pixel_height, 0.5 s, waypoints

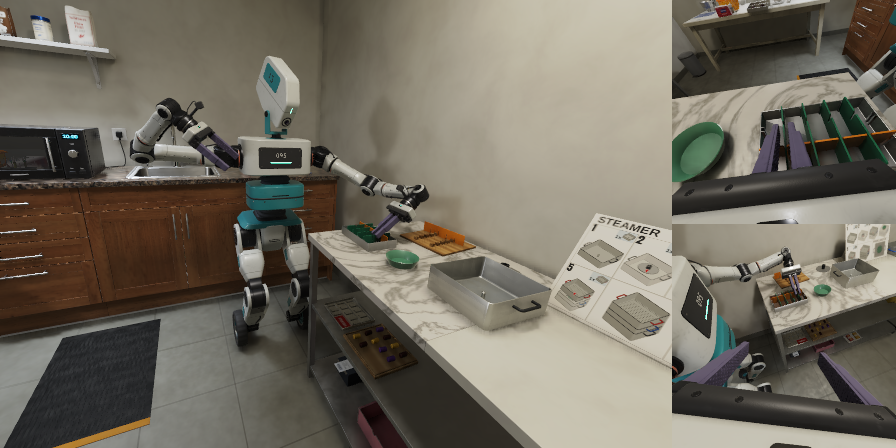R -393 147 1155, 73 66 16, 3 20 -98, 128. L 190 413 1167, -71 62 -34, -44 0 90, 16. Base. Camera 466, 2 31 95, 100 -5 0

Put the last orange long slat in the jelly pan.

R229160320 L385223092501472499500 B500500500
